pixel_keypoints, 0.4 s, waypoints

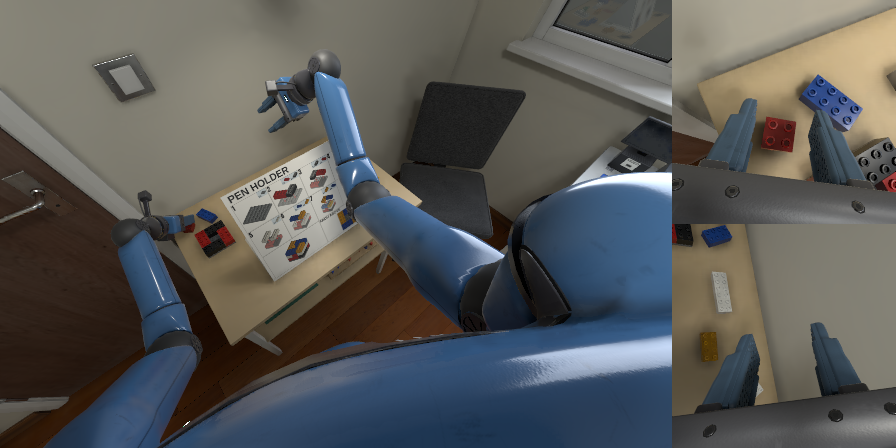R -189 -296 714, -73 24 64, -46 -86 -21, 48. L -507 -15 835, -4 -17 98, 100 -6 3, 48. Base. Camera 748, 0 -54 -84

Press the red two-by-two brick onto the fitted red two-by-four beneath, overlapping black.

R459307500 L325505512359494510338496511 B500500500
